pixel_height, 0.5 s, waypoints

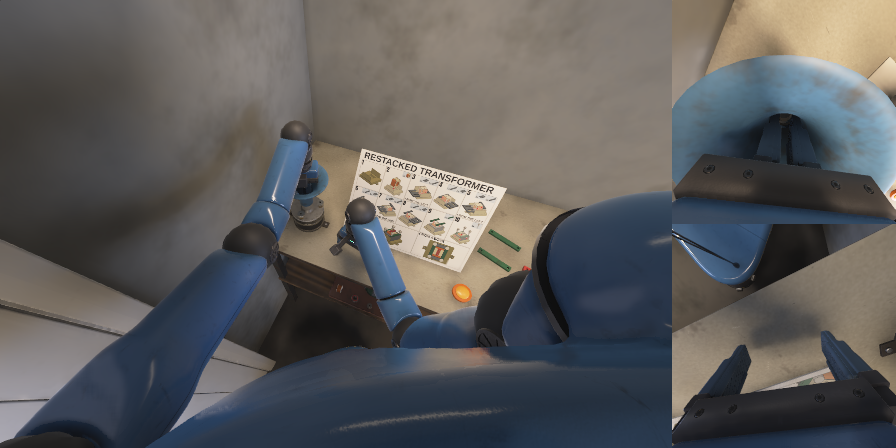R 62 755 376, 0 100 0, -81 0 59, 94. L -101 645 535, 0 100 -1, 100 0 3, 14. Base. Head -17 57. Camera 798, 0 84 54, 100 0 0

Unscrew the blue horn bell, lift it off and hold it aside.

R354251043 L304192153500373500516 B500500500
